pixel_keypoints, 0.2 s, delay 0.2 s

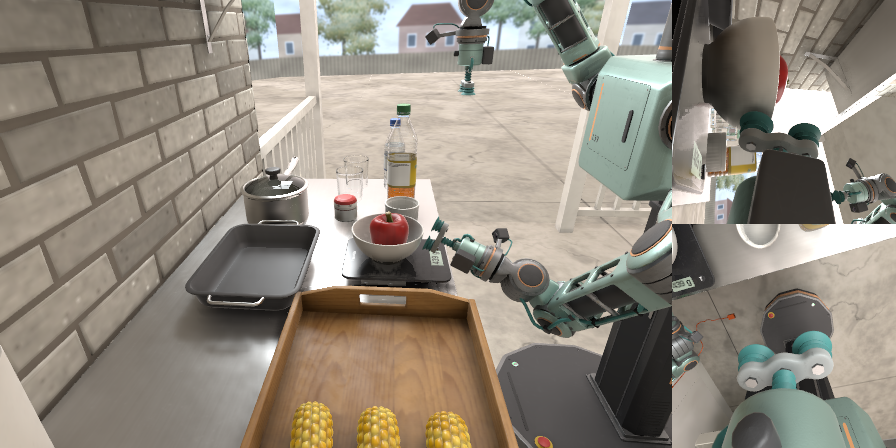R 303 -305 930, 4 90 44, 13 -44 89, 40. L 187 19 795, -84 -45 29, 23 -79 -56, 0. Camera 467, -4 -90 -44

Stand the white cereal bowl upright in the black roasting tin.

R634218500 L644555510588506507585517507
